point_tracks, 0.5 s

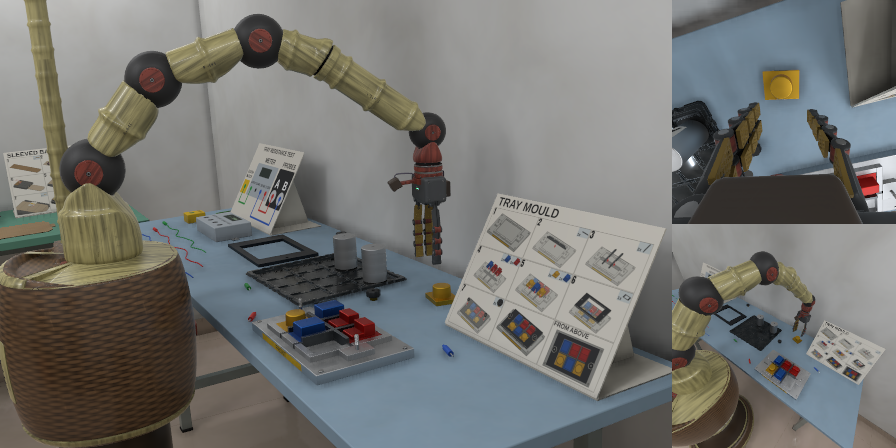R 217 64 1651, 5 97 22, 24 20 -95, 64. Base. Camera 1376, -7 -97 -23
0: (428.0, 199.6, 1.624)
1: (422.7, 246.5, 1.691)
2: (436.1, 255.3, 1.611)
base: (0.000, 0.000, 0.000)

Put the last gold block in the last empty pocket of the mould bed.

0: (437.0, 212.2, 1.649)
1: (432.0, 257.7, 1.716)
2: (445.4, 267.1, 1.636)
